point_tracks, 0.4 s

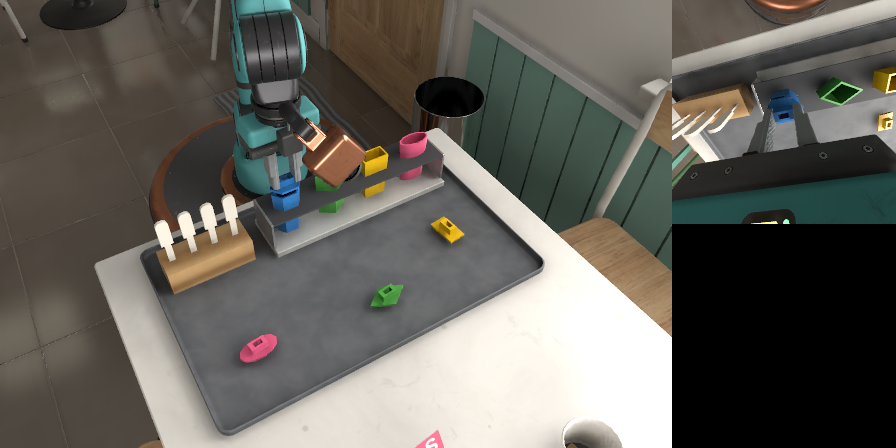R -80 -74 943, 2 68 73, 87 -37 33, 25. Camera 770, -2 -68 -73
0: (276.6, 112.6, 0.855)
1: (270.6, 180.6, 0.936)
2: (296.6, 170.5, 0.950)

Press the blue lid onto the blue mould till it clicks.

0: (276.8, 122.5, 0.869)
1: (273.7, 187.8, 0.950)
2: (294.6, 179.4, 0.962)
